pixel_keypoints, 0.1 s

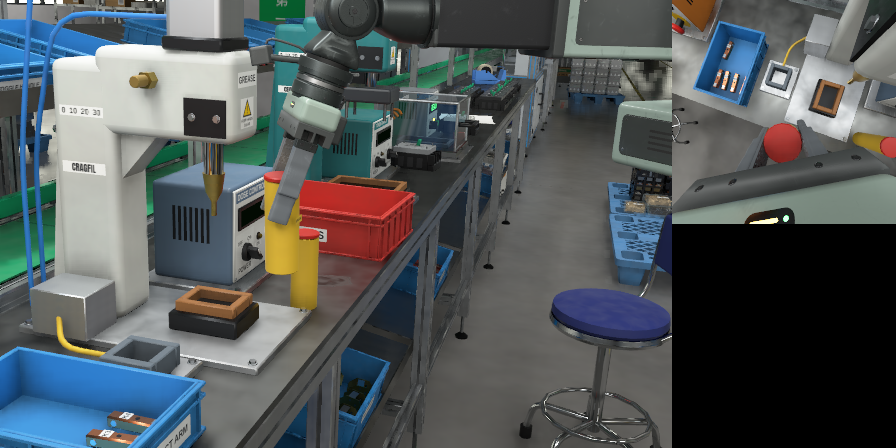R -76 -20 972, -35 92 17, -25 -26 93, 45. Camera 460, 4 -96 -27

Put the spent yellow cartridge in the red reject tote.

R483334547456468555451454543
